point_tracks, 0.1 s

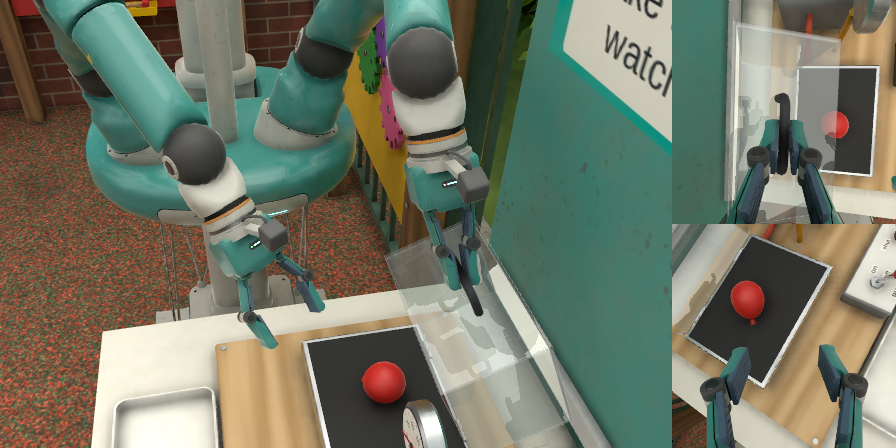R -55 120 798, 47 86 20, -72 50 -48, 65. L 139 54 724, 22 94 27, -97 25 -6, 9. Camera 719, 1 -79 -62
0: (241.8, 236.8, 0.774)
1: (315.6, 300.8, 0.818)
2: (263.4, 340.5, 0.777)
10: (440.6, 168.4, 0.692)
11: (447.2, 274.6, 0.723)
12: (472.0, 268.1, 0.725)

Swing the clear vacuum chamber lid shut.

0: (198.1, 226.6, 0.774)
1: (274.1, 291.1, 0.819)
2: (219.7, 330.4, 0.778)
10: (383.7, 183.8, 0.688)
11: (402.8, 287.5, 0.720)
12: (420.2, 282.0, 0.721)
